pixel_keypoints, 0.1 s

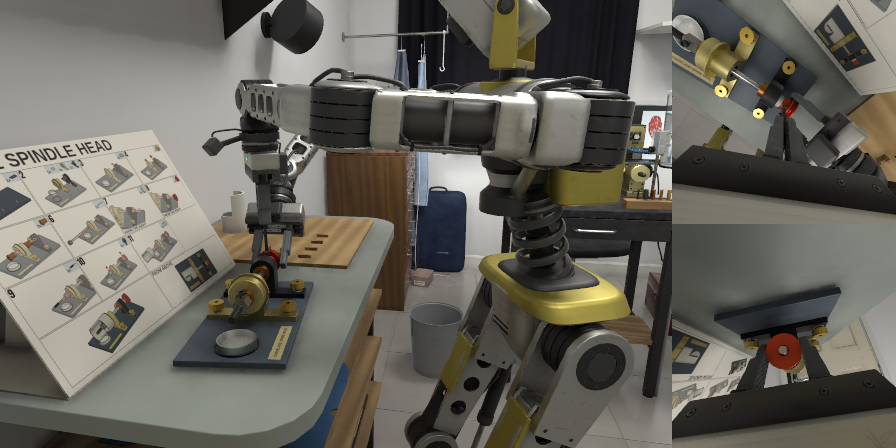R -126 69 928, -6 83 -56, 100 2 -8, 43. L -130 -13 889, 2 97 26, -29 -24 93, 4. Base. Camera 1229, -2 -97 -26

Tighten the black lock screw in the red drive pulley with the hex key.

R441476500420552500446553500 L424388499424485494431488505 B500500500
